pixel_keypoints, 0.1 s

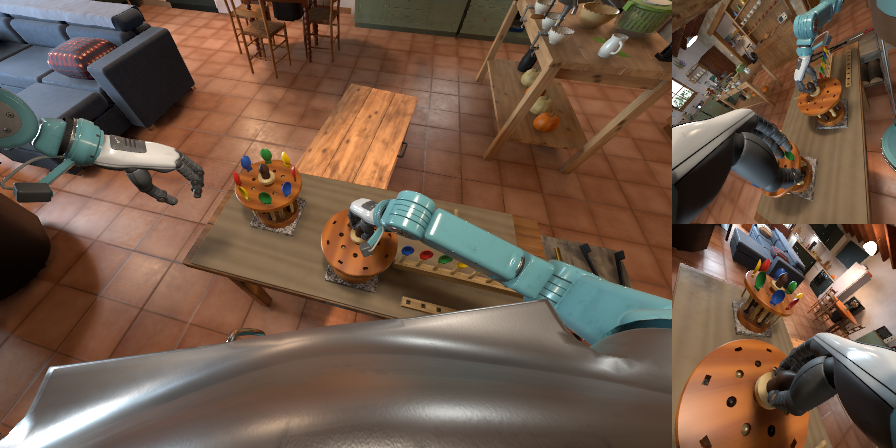R 64 17 616, 0 53 85, -48 -75 46, 20, tips 14 29 124, 21 64 125, 4 64 125. L -296 -57 454, 0 52 85, -86 43 -26, 28, tips 15 -25 125, 22 -68 126, 4 -68 125. Base. Camera 783, 0 -52 -85

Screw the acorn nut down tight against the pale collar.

R528466502523513507522500498t502513497i499492497m500495498 L303380501332463499361447502t500501500i500501500m500500500
